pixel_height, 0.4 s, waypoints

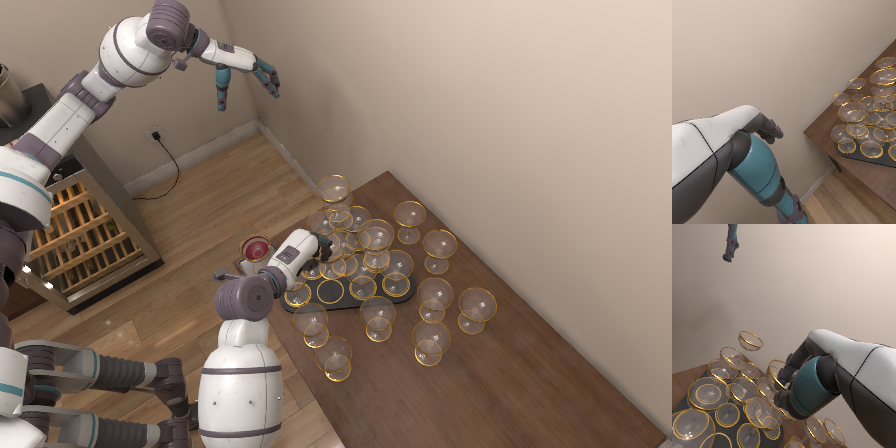R -138 862 522, 27 90 35, 55 -44 71, 0, tips 22 43 153, 31 63 153, 5 64 154. L -306 718 927, 0 100 0, -96 0 -29, 119, tips 21 13 152, 30 -130 154, 6 -130 154. Camera 1123, -9 81 58, 99 11 0

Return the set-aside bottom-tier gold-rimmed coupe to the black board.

R312270169500498500500t502525491i498486494m501490494 L247097406
